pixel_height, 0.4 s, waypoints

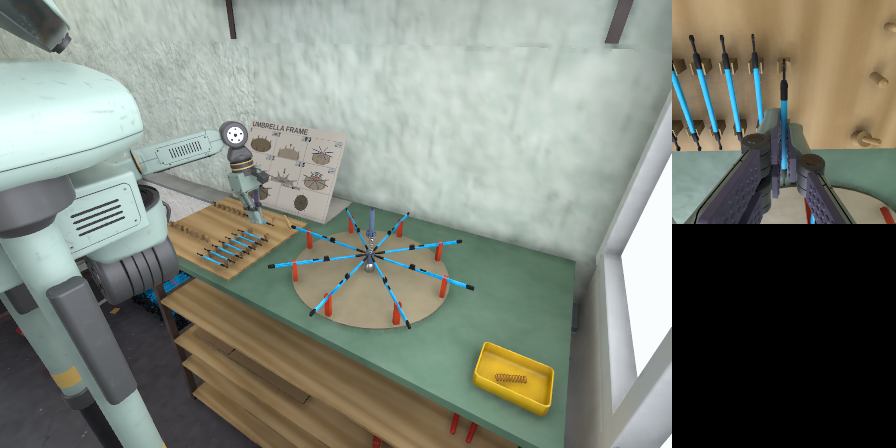R -237 486 892, 17 98 -10, 56 -1 83, 3. Base. Camera 562, 0 50 87, 100 1 0

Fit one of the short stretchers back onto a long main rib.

R277211123507519509497 B500500500
